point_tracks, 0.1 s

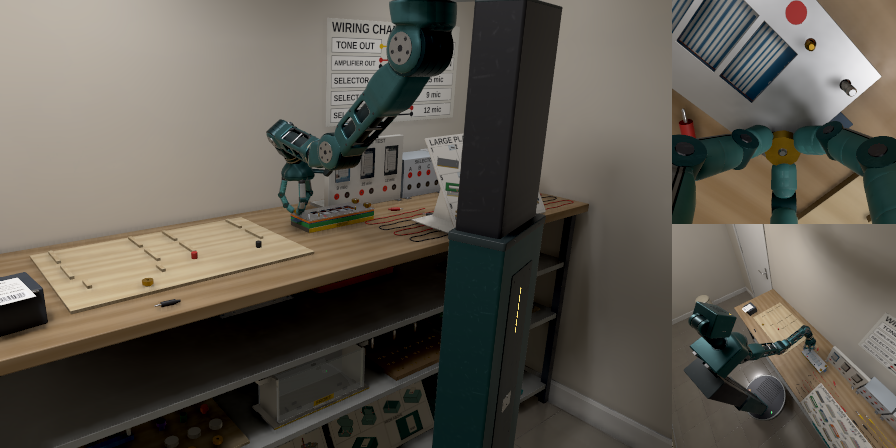R -116 -45 1668, -3 96 29, -63 21 -75, 17, tips 0 -18 151, 14 8 151, -14 8 151. Base. Camera 503, 2 -96 -29
0: (296.8, 168.8, 1.633)
1: (300.7, 206.8, 1.682)
2: (292.2, 209.1, 1.654)
3: (0.000, -0.018, 0.151)
4: (0.014, 0.008, 0.151)
5: (-0.014, 0.008, 0.151)
base: (0.000, 0.000, 0.000)

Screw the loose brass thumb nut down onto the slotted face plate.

0: (296.9, 168.4, 1.634)
1: (301.3, 207.1, 1.675)
2: (292.1, 208.0, 1.662)
3: (0.000, -0.019, 0.151)
4: (0.015, 0.008, 0.151)
5: (-0.015, 0.008, 0.151)
